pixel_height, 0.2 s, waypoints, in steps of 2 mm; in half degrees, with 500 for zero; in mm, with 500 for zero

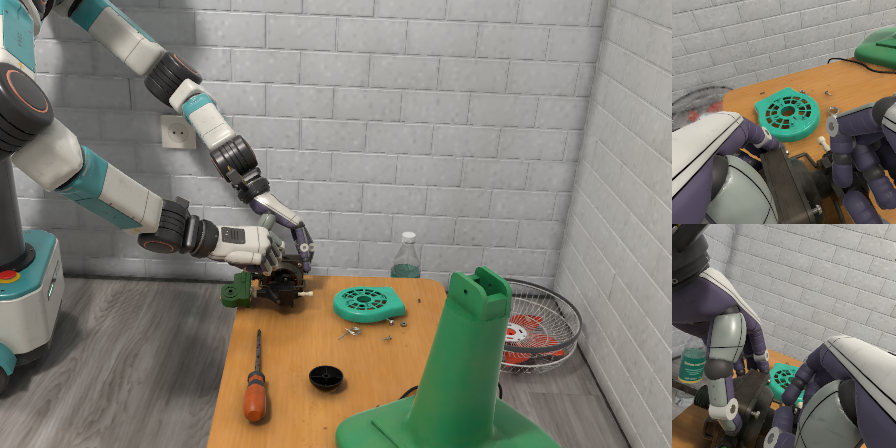R -103 605 1133, 34 84 42, 93 -37 1, 0, tips 18 38 103, 19 56 102, 6 36 86, -9 31 77, -18 32 69. L -79 620 1173, -4 88 -47, -100 -7 -5, 73, tips 13 -9 123, 21 -98 121, 4 -96 123, -12 -95 120, -28 -91 104. Camera 951, 2 41 91, 100 -4 0

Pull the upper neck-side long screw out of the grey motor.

R266267170t500498501i499504501m499500501r500500501l501501501 L280263165500500500485t504455486i499526503m501520499r499507501l500500500
